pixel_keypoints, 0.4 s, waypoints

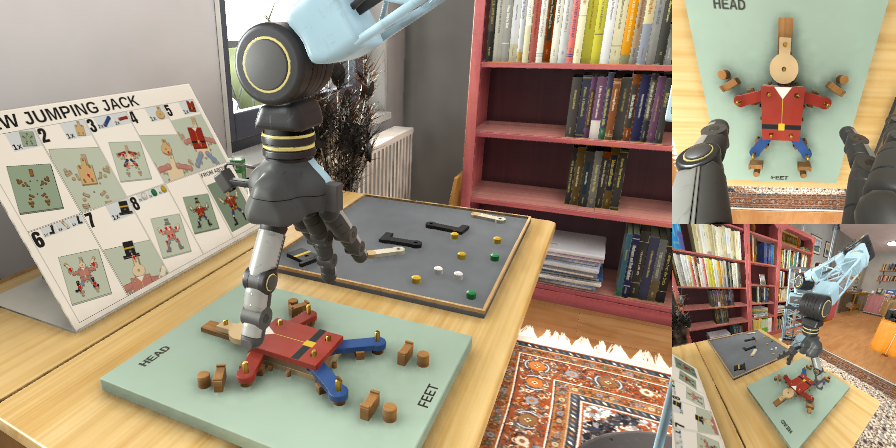R -51 88 663, 1 94 35, 47 -31 82, 152, tips 0 -87 178, 30 124 157, 0 88 179, -30 124 157. Base. Camera 421, -1 -94 -35

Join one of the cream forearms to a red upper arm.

R457466505419652502494562507t500498498i500499500m500500499r500500500 B500500500
